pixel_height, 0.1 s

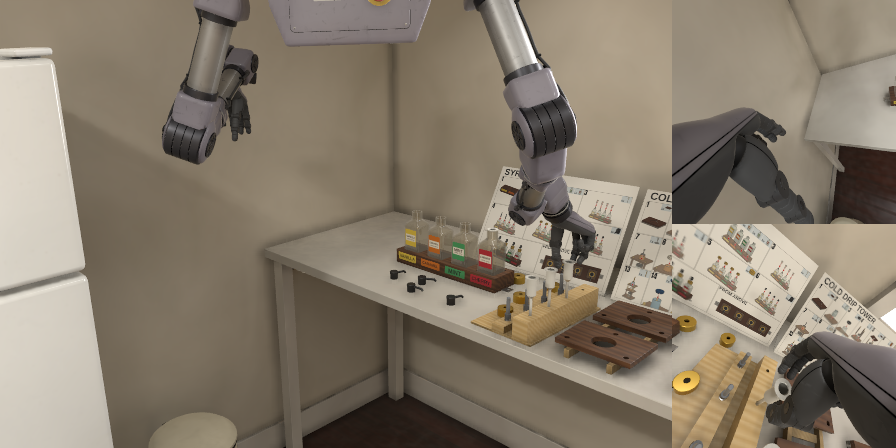R 525 552 1470, 0 100 0, 87 0 50, 44, tips 15 18 124, 23 76 125, 5 77 125, -11 40 66, -27 37 60. L -262 267 1740, 0 100 0, -8 0 -100, 96, tips 15 12 123, 26 -105 124, 5 -106 125, -16 -106 122, -40 -102 103. Base. Camera 703, -1 29 96, 100 4 0

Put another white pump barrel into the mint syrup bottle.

R566263143500500500493t500504500i500496500m500496500r500500500l500500500 L239132436t500500500 B500500500
